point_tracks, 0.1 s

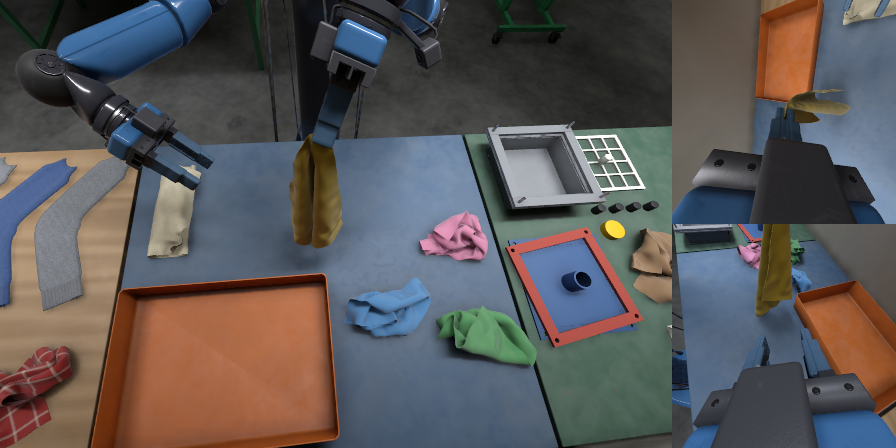R -243 -94 533, 73 51 44, -16 77 -62, 47. L -15 -115 391, -36 81 46, -3 -50 86, 2. Base. Camera 704, 6 -39 -92
0: (127.0, 125.1, 0.480)
1: (205.7, 157.8, 0.554)
2: (188.8, 182.7, 0.513)
10: (360.1, 31.8, 0.336)
11: (323.3, 131.9, 0.400)
12: (323.3, 136.1, 0.381)
base: (0.000, 0.000, 0.000)

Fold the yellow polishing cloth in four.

0: (135.5, 137.7, 0.508)
1: (212.3, 161.7, 0.571)
2: (196.1, 188.4, 0.536)
10: (357.2, 27.0, 0.335)
11: (327.0, 130.8, 0.399)
12: (327.2, 134.3, 0.381)
